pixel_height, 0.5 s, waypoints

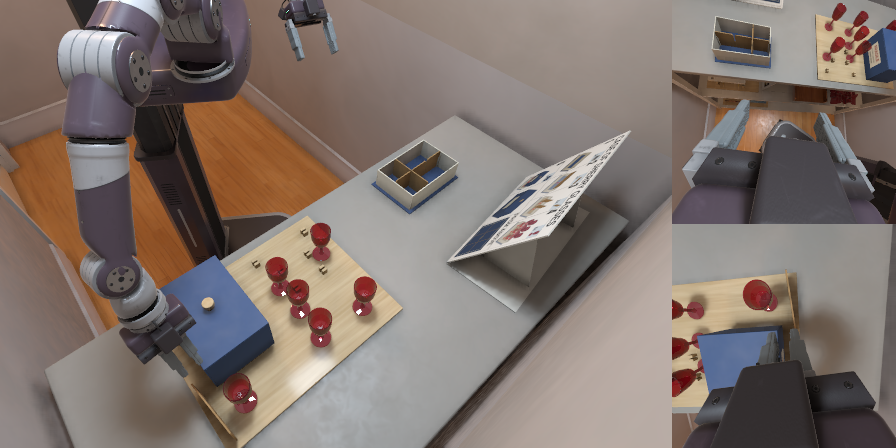R -250 691 230, 27 93 -26, -69 0 -72, 19. L -43 544 995, 31 73 -61, -83 -11 -54, 94. Base. Camera 845, 1 79 61, 100 -1 0

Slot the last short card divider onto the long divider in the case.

R188363144499500500500 L316051301500500500500 B500500500
